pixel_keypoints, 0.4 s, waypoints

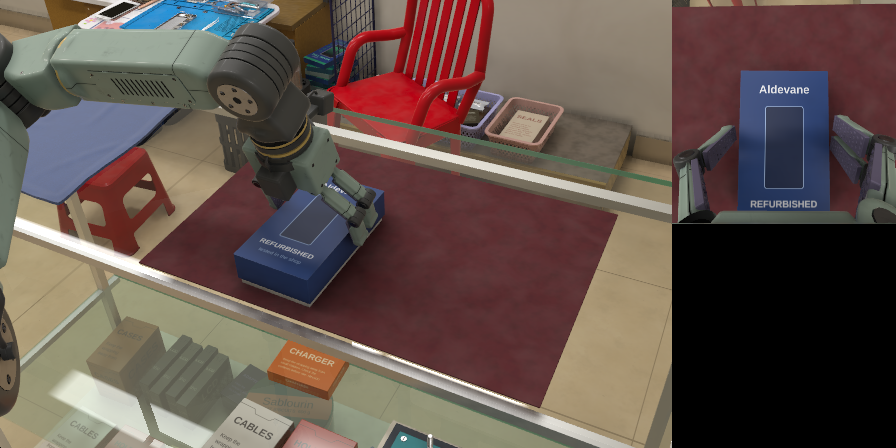R -19 -11 899, 24 54 81, 86 27 -43, 111. Camera 1498, -6 -78 -62

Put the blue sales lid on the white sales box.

R435327424421411435518453430
